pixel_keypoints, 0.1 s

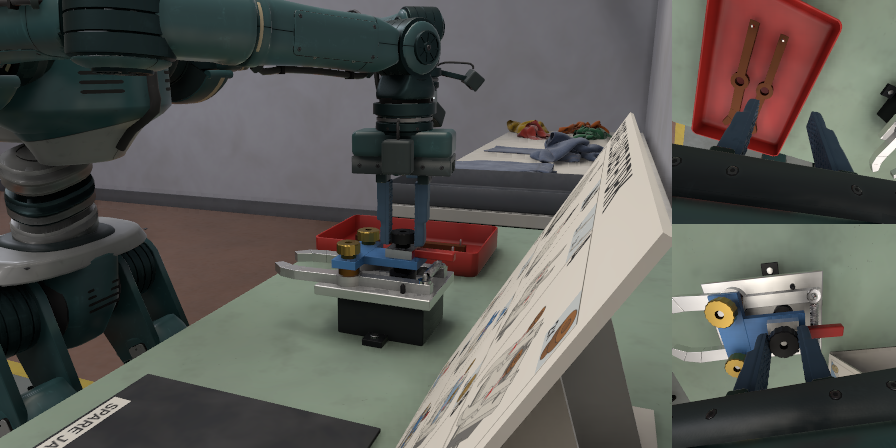R 79 12 709, 2 97 24, 96 6 -29, 29. L 126 -89 950, 2 97 24, -28 23 -93, 51. Base. Camera 294, -2 -97 -24

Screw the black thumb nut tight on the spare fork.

R567359500541512493591513506 B500500500
